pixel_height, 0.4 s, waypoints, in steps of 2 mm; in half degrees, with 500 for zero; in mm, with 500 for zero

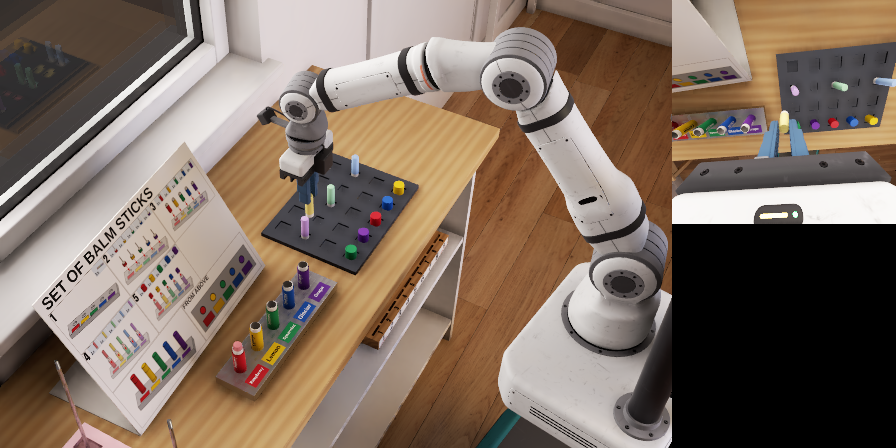R -52 1183 1223, 1 100 0, 49 -1 87, 14. Camera 2148, 0 72 70, 100 0 0

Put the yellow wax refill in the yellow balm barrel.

R273242493499500500496
